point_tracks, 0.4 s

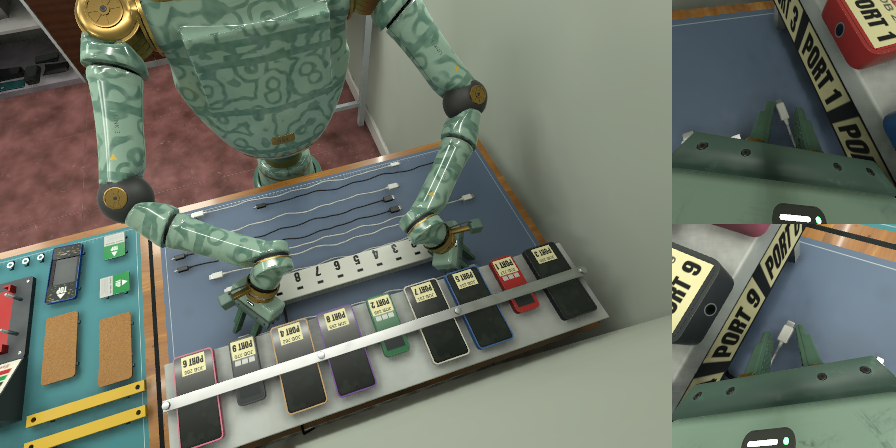R -204 244 780, -36 83 43, -82 -50 28, 33. L 327 97 856, 70 47 54, -23 86 -44, 28. Base. Camera 832, -1 -47 -88
0: (258.6, 292.2, 0.729)
1: (252.9, 339.0, 0.773)
2: (235.4, 325.0, 0.787)
10: (442.0, 241.2, 0.791)
11: (467.4, 271.6, 0.846)
12: (468.6, 253.8, 0.867)
base: (0.000, 0.000, 0.000)

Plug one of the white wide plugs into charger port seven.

0: (257.5, 297.1, 0.740)
1: (252.1, 343.0, 0.784)
2: (234.8, 329.2, 0.798)
10: (444.1, 244.2, 0.804)
11: (468.9, 274.1, 0.858)
12: (470.2, 256.5, 0.879)
